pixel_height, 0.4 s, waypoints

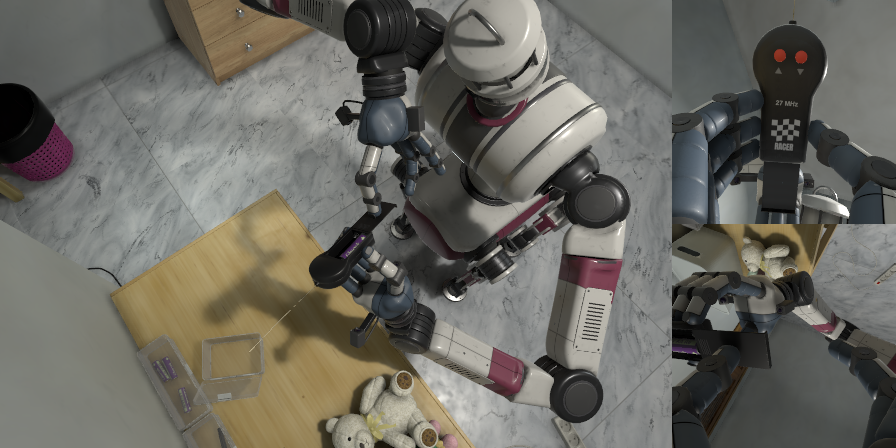R 82 603 299, 12 72 -68, 65 46 60, 72, tips 0 -46 145, 23 102 129, 0 44 147, -23 102 129. L 25 598 208, -45 -84 31, 73 -55 -40, 32, tips 0 26 145, 23 -24 147, 0 -24 147, -23 -24 146. Camera 973, 0 92 39, 100 0 0

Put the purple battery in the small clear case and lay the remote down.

R389186383509495496476t500512500i500500500m500488500r500500500 L354251376501500500485t500468485i500519494m500518494r500518494
